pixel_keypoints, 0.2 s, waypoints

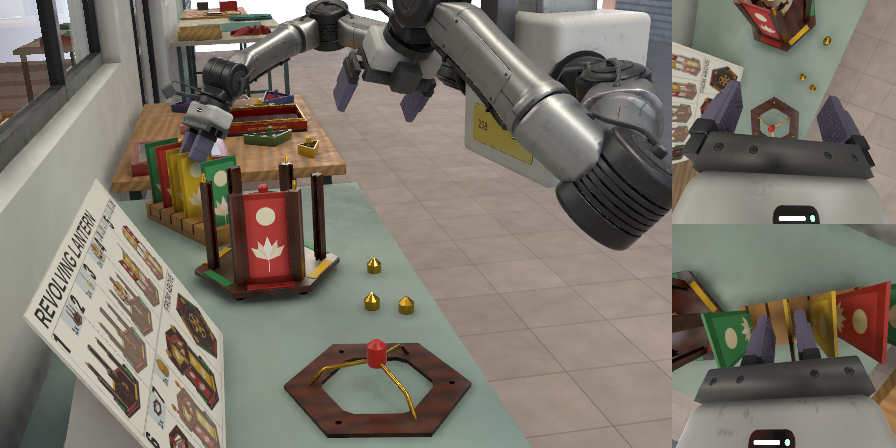R -293 -143 1524, -38 92 -5, -66 -24 72, 27. L 55 -169 1026, -36 62 70, 92 8 39, 94. Base. Camera 548, -3 -94 -35

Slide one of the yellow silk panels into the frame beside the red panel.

R380315499359395506355393493 B499500500
